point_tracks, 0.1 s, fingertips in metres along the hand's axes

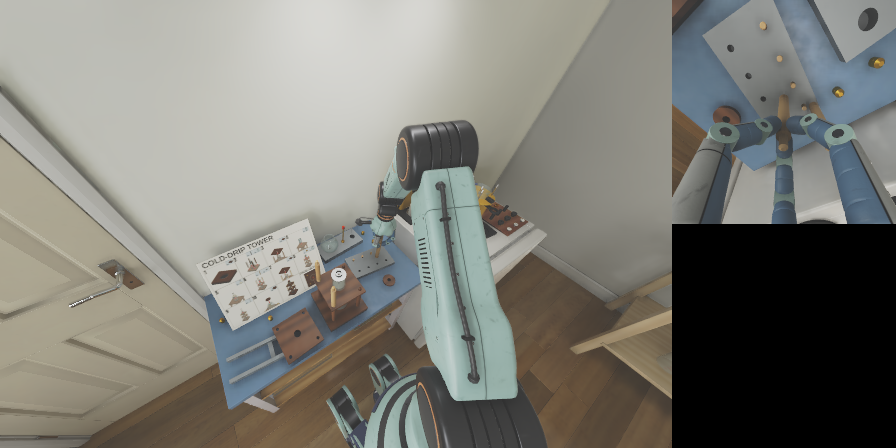R 173 76 891, 0 69 73, 55 -61 57, 8, tips 0 -12 145, 9 5 146, -12 7 145. Base. Camera 811, 0 -69 -73
0: (383.1, 221.2, 0.803)
1: (376.8, 244.4, 0.883)
2: (380.0, 239.8, 0.899)
3 thumb: (0.000, -0.012, 0.145)
4 index: (0.009, 0.005, 0.146)
5 middle: (-0.012, 0.007, 0.145)
base: (0.000, 0.000, 0.000)

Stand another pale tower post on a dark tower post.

0: (383.3, 220.1, 0.799)
1: (376.9, 243.8, 0.878)
2: (380.3, 238.7, 0.895)
3 thumb: (0.000, 0.007, 0.134)
4 index: (-0.017, -0.009, 0.126)
5 middle: (0.013, -0.008, 0.127)
